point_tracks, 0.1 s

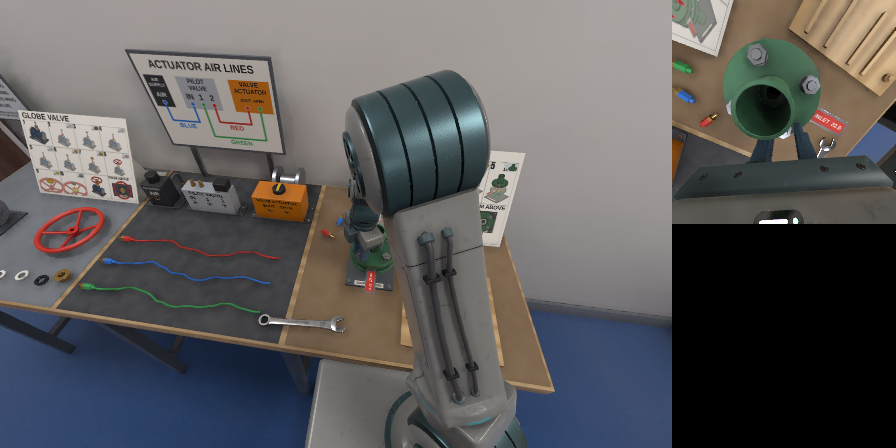R 65 76 748, 0 67 75, 42 68 -60, 27. Base. Camera 741, 0 -66 -75
0: (362.7, 221.2, 0.659)
1: (355.2, 244.7, 0.762)
2: (363.5, 257.7, 0.734)
base: (0.000, 0.000, 0.000)

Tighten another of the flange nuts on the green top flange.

0: (362.6, 221.2, 0.659)
1: (357.4, 248.3, 0.754)
2: (361.0, 253.9, 0.742)
